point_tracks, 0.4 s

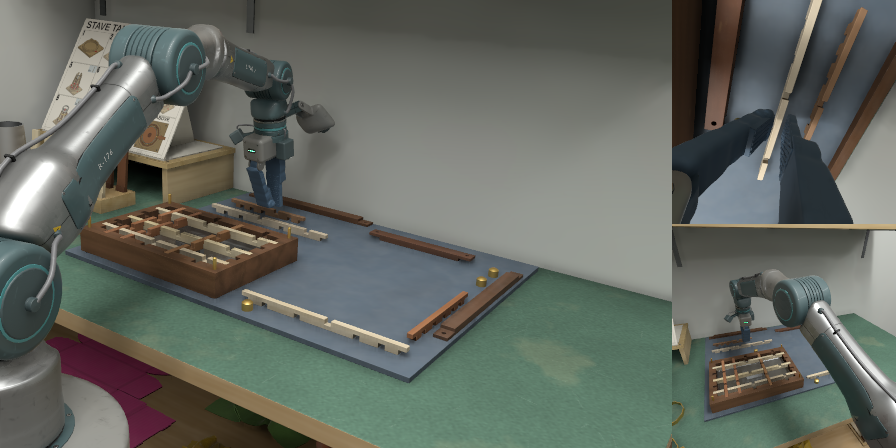R -127 -47 1495, 0 90 43, 54 -36 76, 14. Base. Camera 506, 6 -95 -32
0: (269.9, 143.3, 1.444)
1: (267.2, 202.5, 1.483)
2: (277.4, 196.8, 1.508)
base: (0.000, 0.000, 0.000)

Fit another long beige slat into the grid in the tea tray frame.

0: (270.5, 149.1, 1.449)
1: (268.5, 207.9, 1.488)
2: (278.8, 202.1, 1.513)
